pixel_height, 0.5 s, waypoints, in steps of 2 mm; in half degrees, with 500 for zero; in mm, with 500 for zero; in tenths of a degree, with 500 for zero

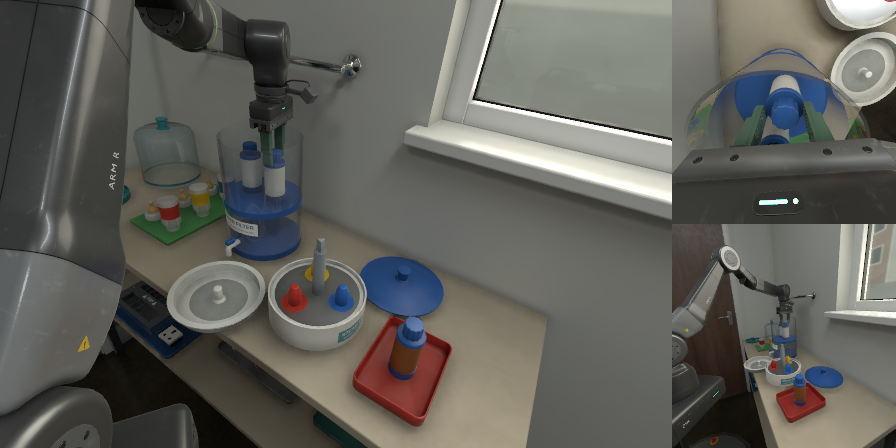R -117 303 720, 0 100 0, -31 0 -95, 47. Base. Camera 1297, 4 55 83, 100 -8 0

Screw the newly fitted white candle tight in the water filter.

R273154497500381500500 B500500500
